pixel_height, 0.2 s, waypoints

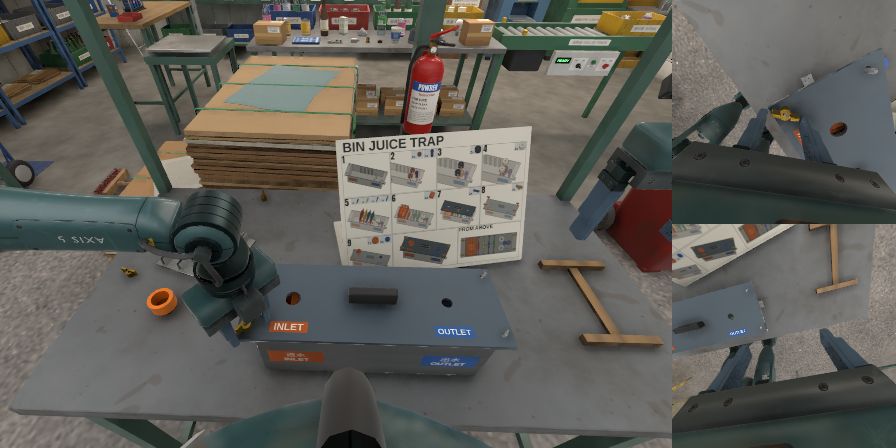R 340 254 256, 1 100 0, 100 -1 -4, 96. L -133 437 233, 0 100 0, 69 0 72, 46. Base. Camera 571, 0 69 72, 100 0 0

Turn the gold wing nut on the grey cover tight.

R628228318 L245322131500500500462 B500500500
